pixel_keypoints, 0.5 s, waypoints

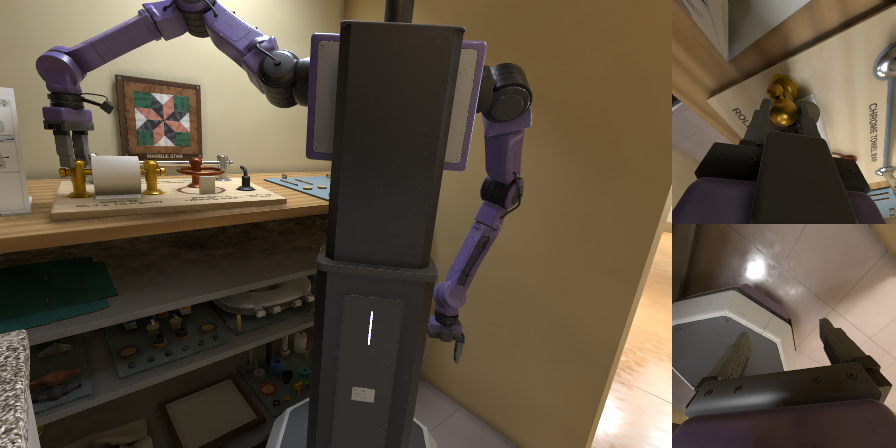R 322 410 1091, -7 96 27, 99 9 -7, 94. L -633 -152 847, -7 96 27, 2 -27 96, 39. Base. Camera 1082, 7 -96 -27

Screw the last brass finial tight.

R607643500 L233328498236402489244408509 B500500500
